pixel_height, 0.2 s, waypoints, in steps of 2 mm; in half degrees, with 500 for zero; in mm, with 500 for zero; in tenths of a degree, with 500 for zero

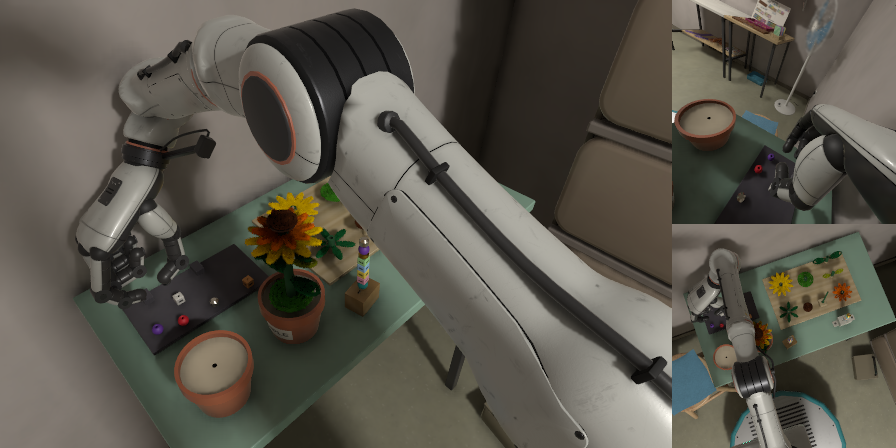R -284 538 450, 17 97 -15, -68 1 -73, 9, tips 24 45 155, 25 89 157, 9 61 105, -14 57 94, -31 55 84. Base. Camera 1368, -1 67 74, 100 2 0

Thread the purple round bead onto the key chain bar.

R153302409500500500501t500500500i500500500m500500500r500500500l500500500 B500500500
